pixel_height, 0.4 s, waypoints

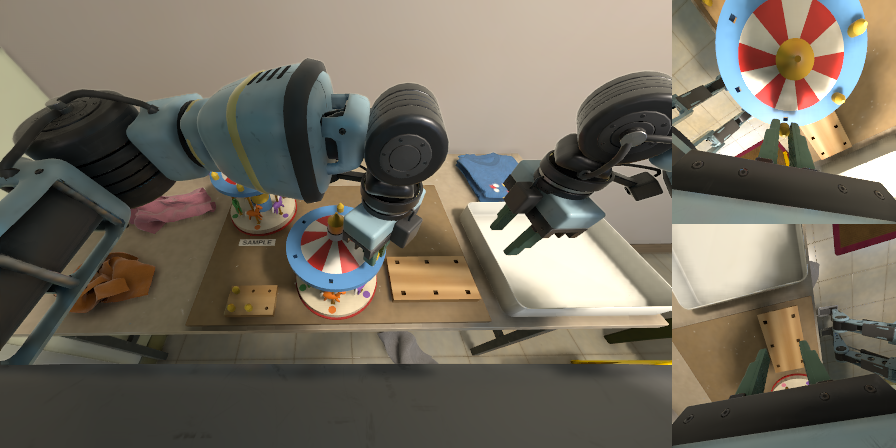R 299 321 228, 0 100 0, 1 0 -100, 43. L 64 321 193, 1 100 -1, 71 0 71, 14. Base. Head 0 51. Camera 536, 0 78 62, 100 0 0

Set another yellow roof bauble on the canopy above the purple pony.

R505236213500500500500 L374253209500500500487 B500500500
